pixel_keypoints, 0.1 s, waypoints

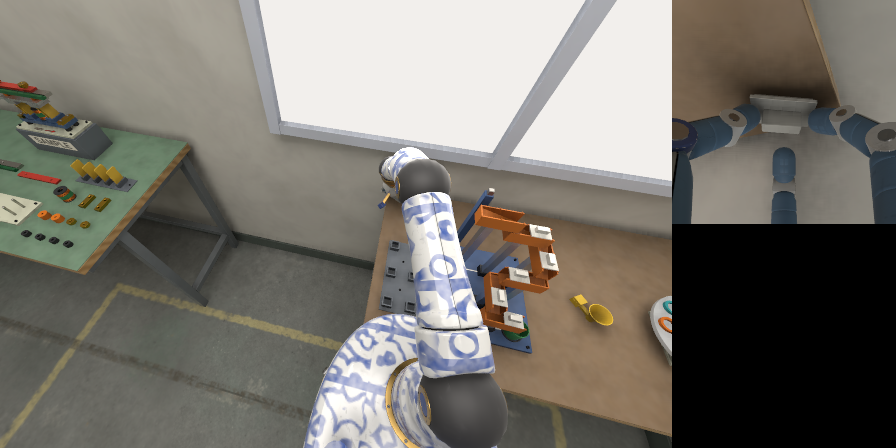R 242 -119 1035, 31 18 93, -40 -86 30, 35, tips 0 -28 147, 22 16 147, -18 10 144. Base. Camera 815, 0 -57 -82

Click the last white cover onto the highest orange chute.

R561451473567471478562458474t500504499i496494498m499500500 B500500500
